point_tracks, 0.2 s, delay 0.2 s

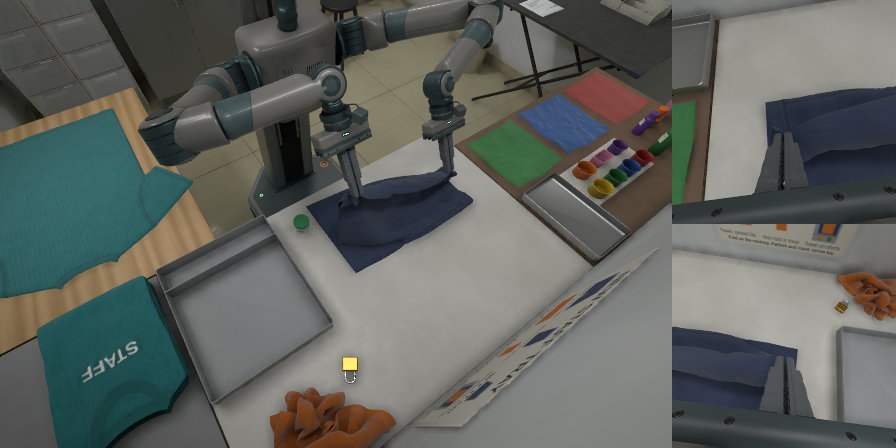R 51 -83 823, 27 80 53, -83 47 -29, 3. L 363 -182 1069, 28 82 50, -83 46 -30, 3. Base. Camera 1715, 1 -52 -85
0: (343.0, 144.6, 0.759)
1: (359.3, 187.4, 0.826)
2: (351.6, 191.6, 0.819)
10: (443.3, 130.7, 1.009)
11: (445.0, 167.9, 1.066)
12: (450.2, 165.0, 1.072)
base: (0.000, 0.000, 0.000)

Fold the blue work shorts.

0: (342.0, 142.8, 0.758)
1: (358.0, 186.2, 0.824)
2: (351.2, 189.9, 0.818)
10: (442.8, 129.6, 1.008)
11: (444.8, 166.8, 1.065)
12: (449.8, 164.0, 1.071)
base: (-0.001, 0.000, 0.000)
